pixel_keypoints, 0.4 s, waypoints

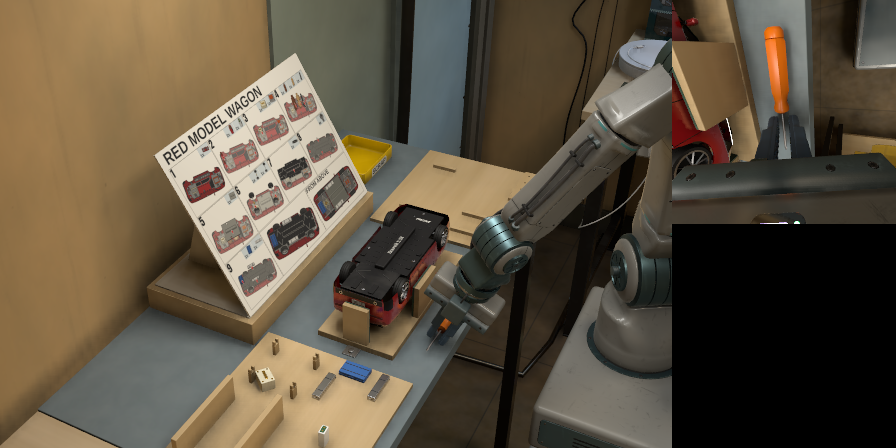R 167 176 1442, -33 66 68, 81 57 -16, 12. Camera 983, -2 -82 -57

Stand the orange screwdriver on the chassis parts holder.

R632592500593651500609668500
